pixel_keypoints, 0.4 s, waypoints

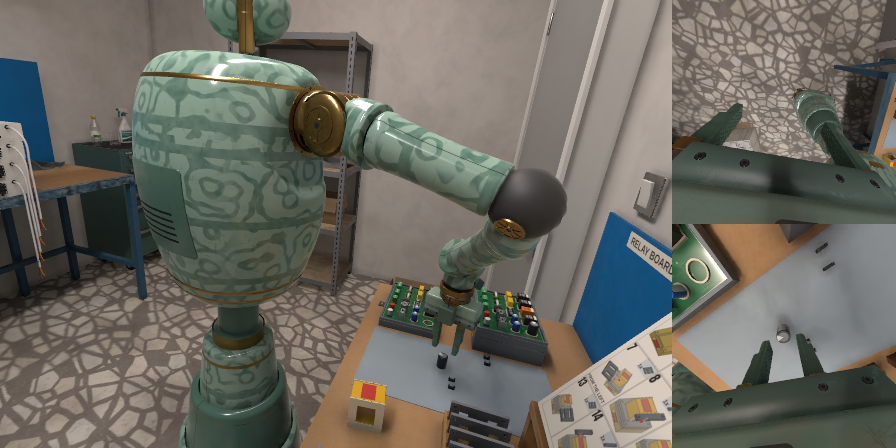R 247 272 797, -6 94 32, 79 24 -56, 34. L -314 -330 1269, -7 95 31, 77 25 -59, 110. Base. Camera 554, 7 -95 -32

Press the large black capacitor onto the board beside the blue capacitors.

R617614504596675504619691504 L412309500
